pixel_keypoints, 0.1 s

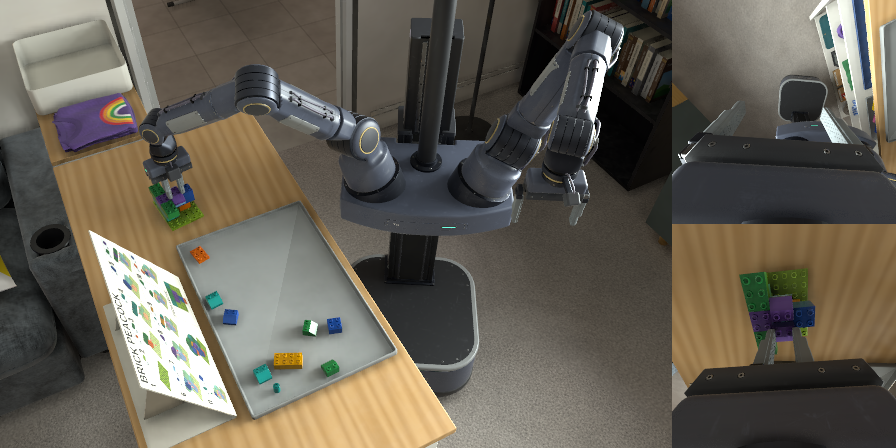R -429 -88 1768, 1 66 75, 83 -42 36, 24. L 438 -15 1394, 1 66 75, -100 -5 6, 110. Base. Camera 1348, -1 -66 -75

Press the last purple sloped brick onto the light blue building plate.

R329398502335450505342445500 L719427500674486500737490500 B500500500
